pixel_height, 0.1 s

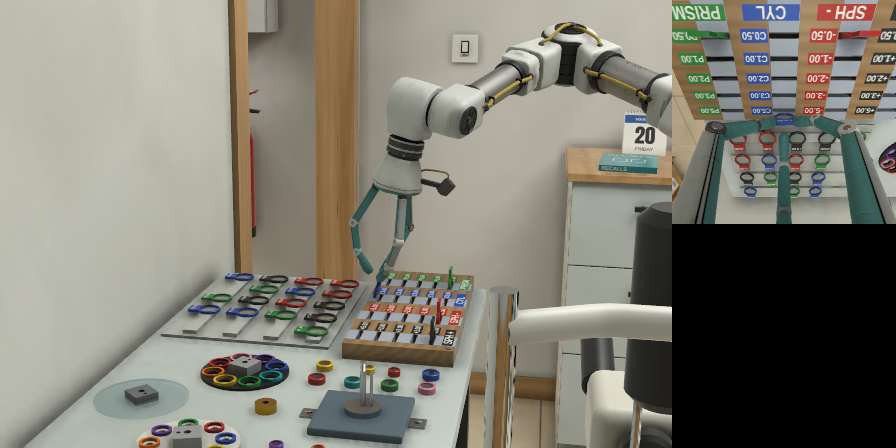R 70 467 1570, -20 98 4, -66 -10 -74, 21, tips 0 -18 199, 17 10 200, -11 6 198. Base. Camera 542, 0 24 97, 100 0 0

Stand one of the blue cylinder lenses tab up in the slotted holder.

R406269079500500498485t500505499i495494498m500500500 B500500500
